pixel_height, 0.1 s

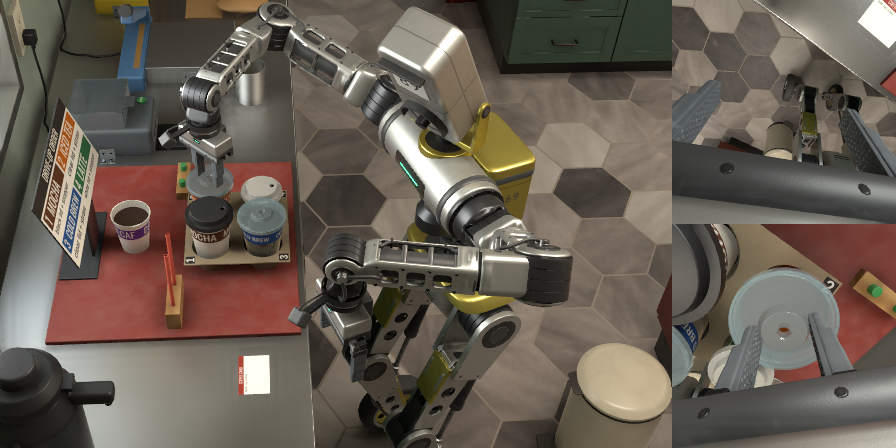R -234 1304 1473, 0 100 0, -76 0 65, 44. L 39 1210 950, 0 100 0, -40 0 92, 110. Base. Camera 1461, 2 70 71, 100 -3 0

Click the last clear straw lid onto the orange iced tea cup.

R208178146500500500494 B500500500
